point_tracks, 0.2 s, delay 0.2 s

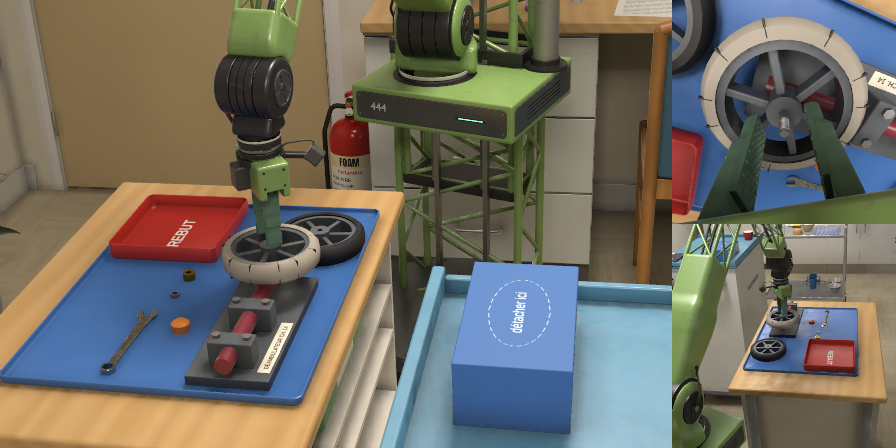R -101 21 1689, 6 90 44, 37 39 -84, 36. Base. Camera 1600, -6 -90 -44
0: (260.9, 163.9, 1.637)
1: (262.3, 229.8, 1.713)
2: (274.2, 244.6, 1.665)
base: (0.000, 0.000, 0.000)

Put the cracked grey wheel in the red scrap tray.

0: (261.8, 172.4, 1.643)
1: (263.1, 237.7, 1.719)
2: (275.1, 252.7, 1.672)
